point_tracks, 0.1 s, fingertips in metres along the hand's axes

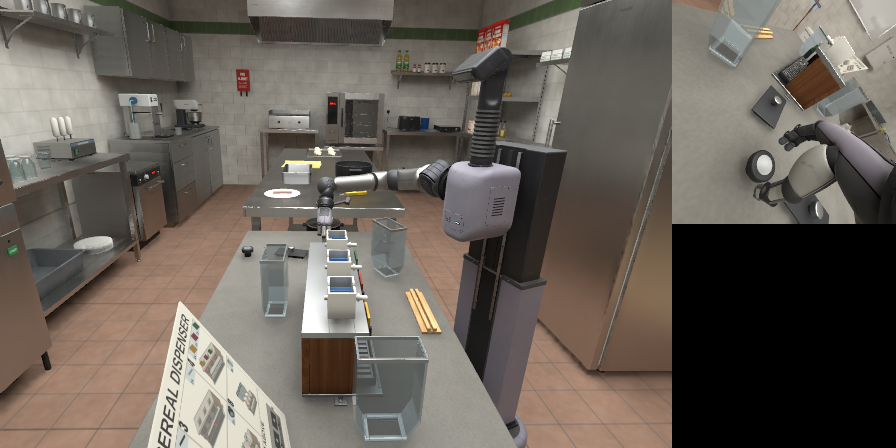R -33 57 1365, -2 94 33, -6 33 -94, 58, tips 13 4 105, 20 74 105, 5 75 106, -8 34 55. Base. Camera 563, 2 -94 -33
0: (326.3, 207.1, 1.325)
1: (326.9, 234.9, 1.401)
2: (325.1, 242.6, 1.328)
3 thumb: (0.013, 0.004, 0.105)
4 index: (0.020, 0.074, 0.105)
5 middle: (0.005, 0.075, 0.106)
6 ring: (-0.008, 0.034, 0.055)
base: (0.000, 0.000, 0.000)

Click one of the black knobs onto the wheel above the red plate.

0: (326.4, 208.2, 1.326)
1: (327.0, 235.8, 1.402)
2: (325.1, 243.6, 1.329)
3 thumb: (0.013, 0.004, 0.104)
6 ring: (-0.008, 0.034, 0.056)
